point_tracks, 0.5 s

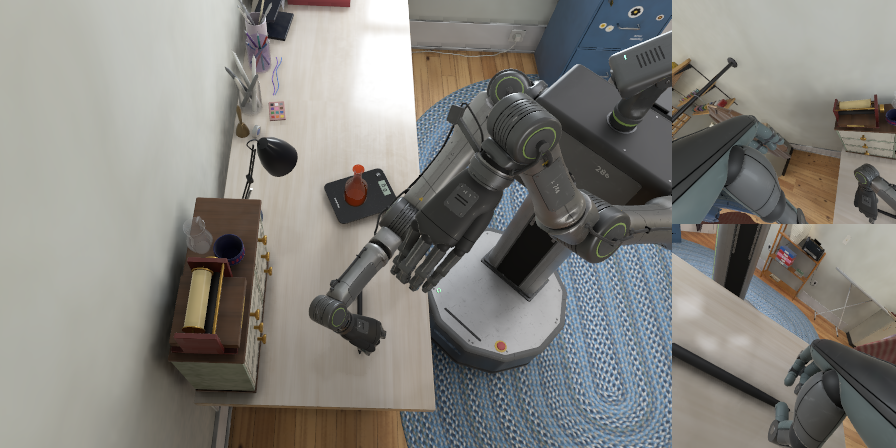R 71 328 1544, -11 48 87, 99 14 4, 14, tips 20 33 128, 20 79 130, 7 52 89, -11 48 79, -25 46 71. L 151 34 872, -3 49 87, 72 -59 36, 114, tips 18 13 147, 25 -124 148, 5 -124 149, -15 -125 145, -33 -123 122. Camera 1549, 3 -49 -87
0: (366.0, 323.0, 1.440)
1: (353.7, 335.5, 1.543)
2: (365.5, 337.1, 1.545)
3: (0.020, 0.033, 0.128)
4: (0.020, 0.079, 0.130)
5: (0.007, 0.052, 0.089)
6: (-0.011, 0.048, 0.079)
7: (-0.025, 0.046, 0.071)
10: (442.3, 205.7, 0.767)
11: (453.6, 219.5, 0.896)
12: (399.4, 269.3, 0.848)
13: (0.018, 0.013, 0.147)
14: (0.025, -0.124, 0.148)
15: (0.005, -0.124, 0.149)
16: (-0.015, -0.125, 0.145)
17: (-0.033, -0.123, 0.122)

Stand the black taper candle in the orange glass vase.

0: (365.3, 327.8, 1.477)
1: (353.3, 339.4, 1.581)
2: (364.8, 341.0, 1.582)
5: (0.007, 0.051, 0.088)
10: (442.6, 205.8, 0.767)
11: (453.7, 219.6, 0.896)
12: (399.6, 269.5, 0.848)
